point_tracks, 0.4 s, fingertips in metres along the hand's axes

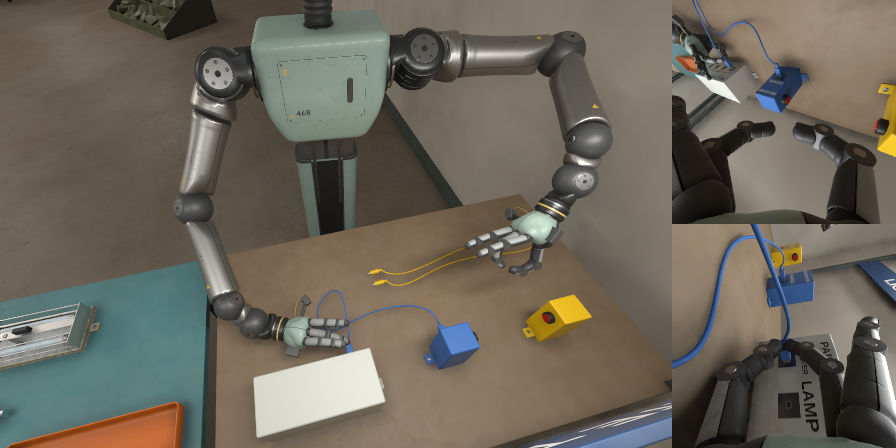R 17 293 753, 98 16 -11, -1 -55 -83, 1, tips 0 -11 145, 23 88 141, 0 7 147, -23 84 142. L 387 106 691, -47 84 26, 87 40 27, 18, tips 0 19 129, 23 -103 129, 0 -17 131, -23 -103 129. Base. Camera 1643, -4 -63 -78
0: (295.3, 331.1, 0.767)
1: (341.8, 341.7, 0.762)
2: (341.9, 339.8, 0.745)
3 thumb: (0.000, -0.011, 0.145)
4 index: (0.023, 0.088, 0.141)
5 middle: (0.000, 0.007, 0.147)
6 ring: (-0.023, 0.084, 0.142)
10: (538.2, 225.2, 0.659)
11: (510.0, 272.3, 0.696)
12: (498.2, 266.3, 0.686)
13 thumb: (0.000, 0.019, 0.129)
14 index: (0.023, -0.103, 0.129)
15 middle: (0.000, -0.017, 0.131)
16 ring: (-0.023, -0.103, 0.129)
base: (0.000, 0.000, 0.000)

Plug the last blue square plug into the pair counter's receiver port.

0: (295.1, 333.8, 0.761)
1: (341.7, 345.3, 0.758)
2: (342.1, 343.0, 0.742)
3 thumb: (0.000, -0.005, 0.143)
4 index: (0.023, 0.095, 0.136)
5 middle: (0.000, -0.001, 0.144)
6 ring: (-0.023, 0.088, 0.140)
10: (538.4, 225.7, 0.659)
11: (510.2, 272.8, 0.696)
12: (498.3, 266.8, 0.685)
13 thumb: (0.000, 0.019, 0.128)
14 index: (0.023, -0.102, 0.129)
15 middle: (0.000, -0.017, 0.130)
